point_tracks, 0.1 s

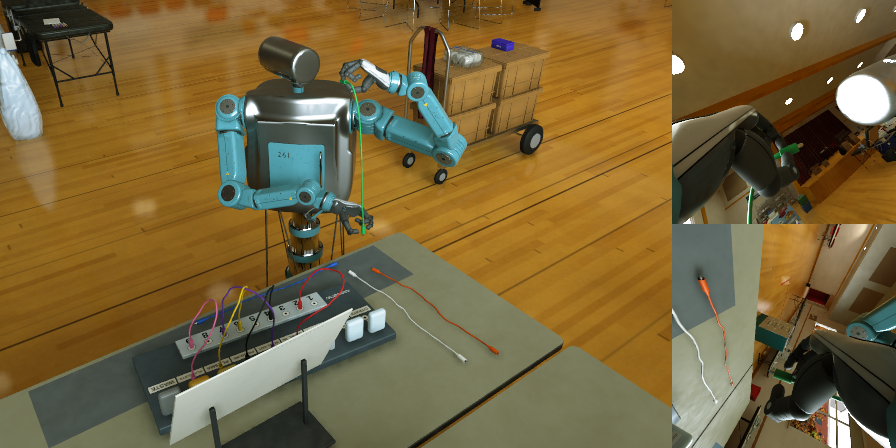R 91 25 1876, 50 77 -41, 83 -29 47, 17, tips 17 24 106, 17 69 108, 7 44 74. L 16 -415 1729, -90 40 18, 43 75 50, 1, tips 19 -34 106, 18 -56 108, 7 -45 62. Base. Camera 1244, 0 -85 -53
0: (344.6, 202.5, 1.925)
1: (358.7, 232.4, 1.867)
2: (368.2, 228.9, 1.885)
3: (0.017, 0.024, 0.106)
4: (0.017, 0.069, 0.108)
5: (0.007, 0.044, 0.074)
10: (377.6, 64.0, 1.707)
11: (342.0, 85.3, 1.734)
12: (339.0, 79.1, 1.724)
13: (0.019, -0.034, 0.106)
14: (0.018, -0.056, 0.108)
15: (0.007, -0.045, 0.062)
base: (0.000, 0.000, 0.000)

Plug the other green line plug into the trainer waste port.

0: (344.5, 202.4, 1.925)
1: (359.3, 232.1, 1.869)
2: (367.6, 229.0, 1.884)
3: (0.017, 0.026, 0.106)
4: (0.018, 0.063, 0.108)
10: (377.6, 63.9, 1.707)
11: (342.0, 85.1, 1.734)
12: (339.0, 79.2, 1.724)
13: (0.020, -0.048, 0.098)
14: (0.022, -0.042, 0.100)
